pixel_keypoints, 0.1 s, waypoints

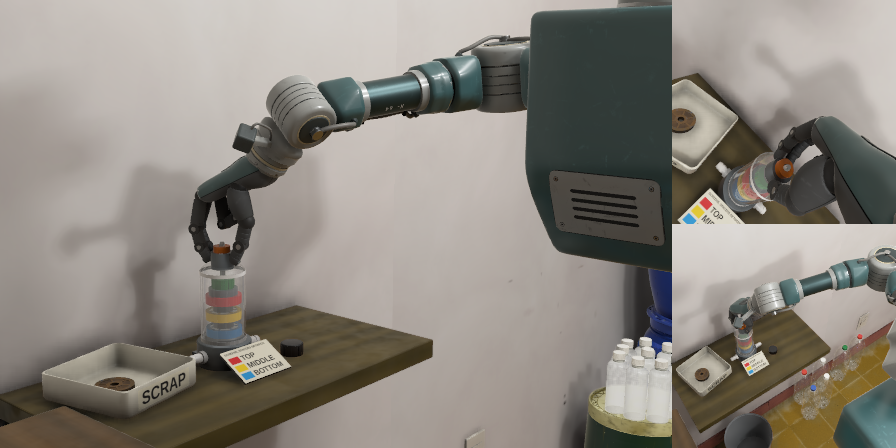R -151 39 1183, -4 98 21, -89 -12 43, 22, tips 16 28 124, 24 66 125, 7 66 125, -10 43 56, -22 42 51. Base. Camera 412, 0 -98 -19

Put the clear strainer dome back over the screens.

R388411500396545503379541498t500508498i499496499m500496499r500499500l501500501 B500500500
